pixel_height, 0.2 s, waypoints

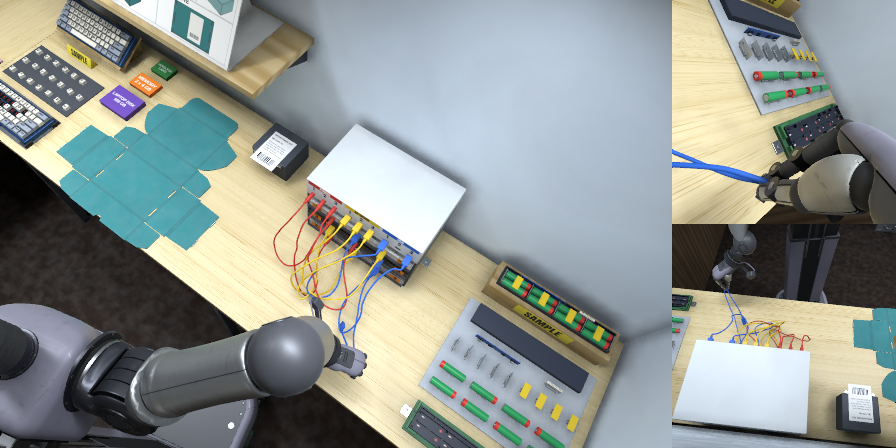R 80 1006 173, -1 100 -4, 97 0 -26, 0, tips 15 36 105, 19 43 106, 6 38 53, -8 36 47. Base. Camera 1130, 5 89 45, 100 -5 0

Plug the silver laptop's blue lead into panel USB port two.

R357370100504491499500t498516494i498486494m500500500r500499501 B500500500
